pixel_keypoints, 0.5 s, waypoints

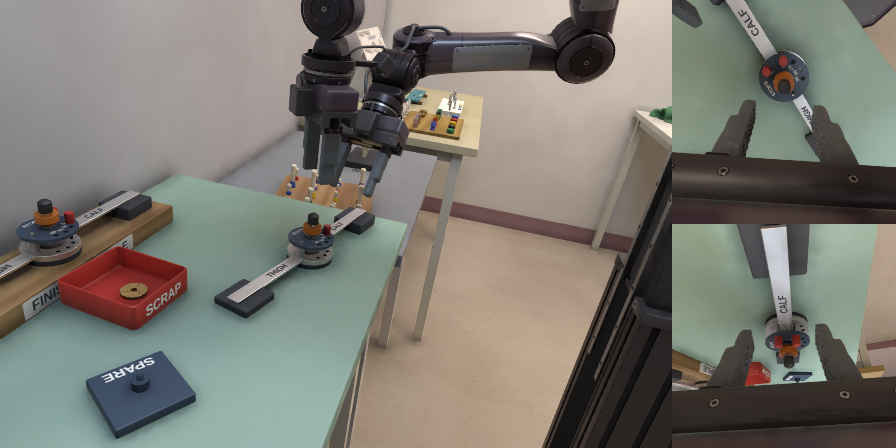R 25 -66 827, -37 92 -11, 87 30 -40, 55. L -25 -79 708, -11 90 43, 40 44 -81, 50. Base. Camera 1224, 11 -90 -43

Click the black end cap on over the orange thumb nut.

done
